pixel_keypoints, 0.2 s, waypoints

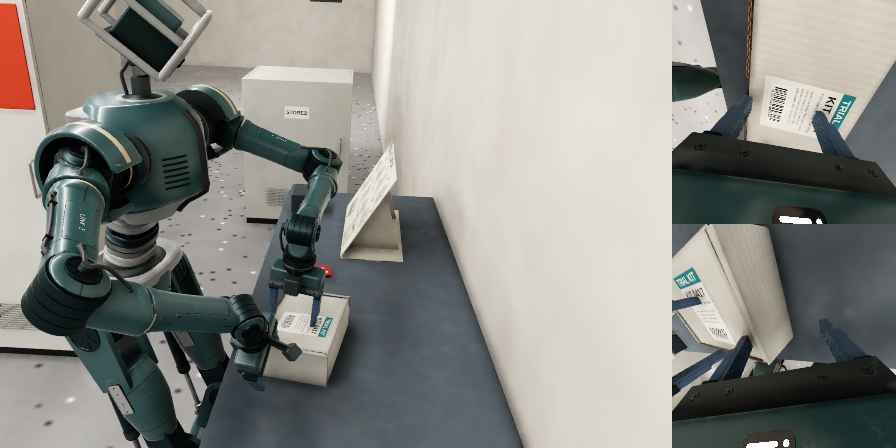R -140 278 1079, 9 58 81, -21 81 -55, 93. L -94 201 1175, -12 90 41, 96 21 -17, 82. Base. Camera 753, 4 -92 -40

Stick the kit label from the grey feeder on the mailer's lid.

R417667500438667498423742501 L465562499483640497442627498 B500500500
